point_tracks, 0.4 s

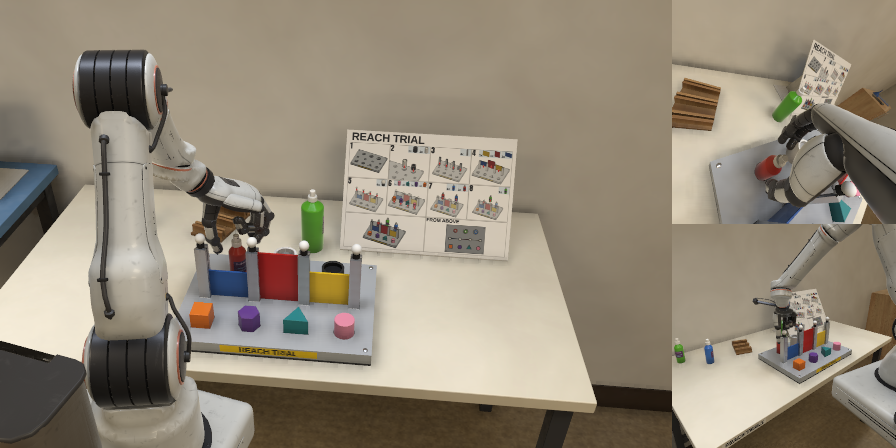R -224 34 1475, -2 82 57, 82 -31 48, 70, tips 21 20 177, 34 112 178, 9 112 178, -14 57 94, -31 56 85. Base. Camera 1736, 2 -83 -56
0: (231.8, 193.0, 1.407)
1: (217.5, 244.7, 1.453)
2: (253.3, 231.8, 1.497)
3: (0.021, 0.020, 0.177)
4: (0.034, 0.112, 0.178)
5: (0.009, 0.112, 0.178)
6: (-0.014, 0.057, 0.094)
7: (-0.031, 0.056, 0.085)
base: (0.000, 0.000, 0.000)

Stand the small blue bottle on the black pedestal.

0: (230.8, 181.0, 1.391)
1: (216.4, 233.6, 1.438)
2: (252.4, 221.0, 1.481)
5: (0.009, 0.111, 0.178)
7: (-0.030, 0.056, 0.085)
